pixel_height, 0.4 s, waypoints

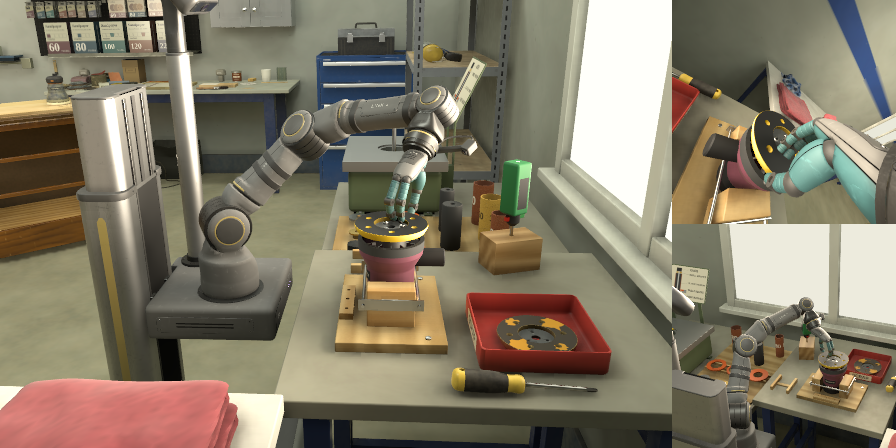R 114 344 987, -10 99 -13, -58 -16 -80, 28, tips 13 19 104, 18 59 105, 3 61 105. Base. Camera 521, -1 34 94, 100 2 0

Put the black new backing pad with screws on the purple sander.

R404215175500500500485t501518495i500489497m500493498 B500500500
